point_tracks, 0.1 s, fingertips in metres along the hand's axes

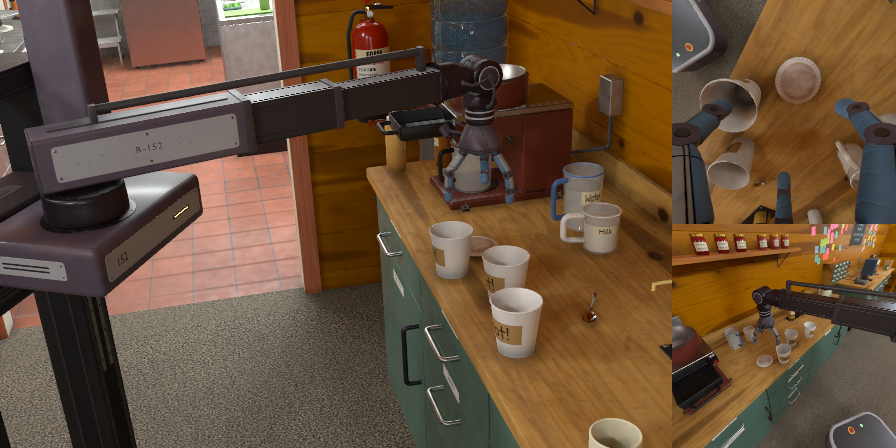R 304 -71 1775, 8 91 40, 97 -17 20, 126, tips 0 -71 146, 61 35 147, -62 35 146. Camera 837, -8 -91 -40
0: (479.2, 134.6, 1.728)
1: (447.2, 194.9, 1.761)
2: (512.0, 183.7, 1.790)
3 thumb: (0.000, -0.071, 0.146)
4 index: (0.061, 0.035, 0.147)
5 middle: (-0.062, 0.035, 0.146)

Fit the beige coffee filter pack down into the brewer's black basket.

0: (472.8, 127.8, 1.772)
1: (440.8, 185.8, 1.811)
2: (506.0, 176.7, 1.829)
4 index: (0.062, 0.035, 0.147)
5 middle: (-0.062, 0.035, 0.147)
